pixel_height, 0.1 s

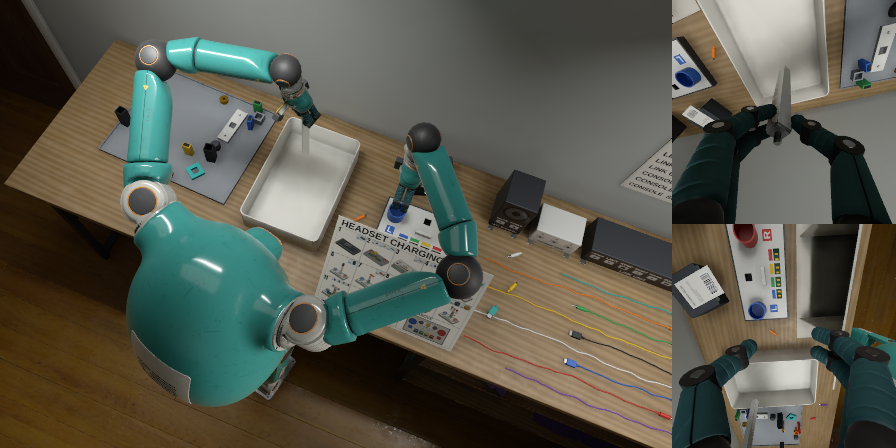R 241 1166 623, 1 100 -3, -38 -2 -93, 60, tips 0 -39 146, 12 38 147, -12 38 146. L -22 1167 853, 17 97 19, -75 0 66, 13, tips 0 15 145, 12 -16 146, -12 -15 146. Base. Camera 1492, 5 91 42, 100 -6 0

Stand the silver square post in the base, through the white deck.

R405193327500500500499t500500500i500500500 L303115326501500500487t500480491i500517493m500515494 B494482433
